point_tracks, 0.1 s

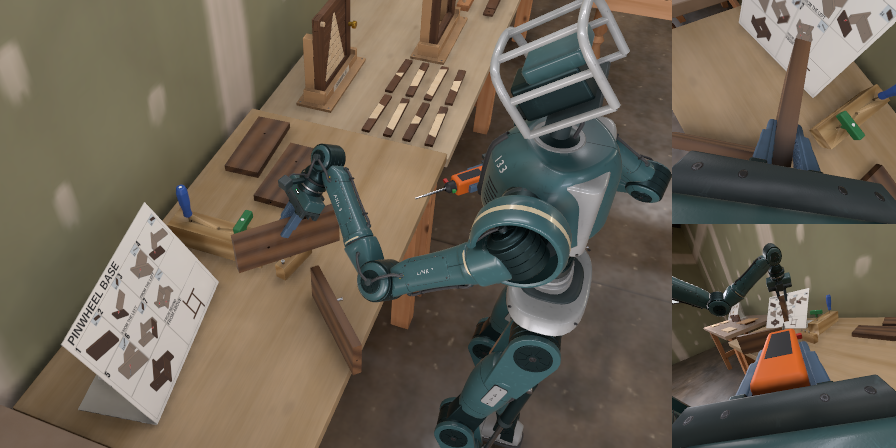R 341 -109 1853, -91 30 -28, -41 -64 64, 42. L -122 10 1684, -50 75 43, -39 -65 65, 22. Base. Camera 2240, -2 -71 -71
0: (506.5, 167.5, 1.887)
1: (473.6, 187.9, 1.833)
2: (460.9, 173.4, 1.873)
10: (307.9, 187.8, 1.631)
11: (280.0, 221.5, 1.697)
12: (286.2, 233.1, 1.670)
base: (0.000, 0.000, 0.000)

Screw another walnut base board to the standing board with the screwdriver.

0: (506.8, 167.4, 1.887)
1: (472.9, 186.5, 1.836)
2: (462.2, 174.3, 1.869)
10: (308.4, 187.2, 1.631)
11: (282.0, 223.9, 1.689)
12: (284.9, 229.4, 1.676)
base: (0.001, 0.029, 0.000)
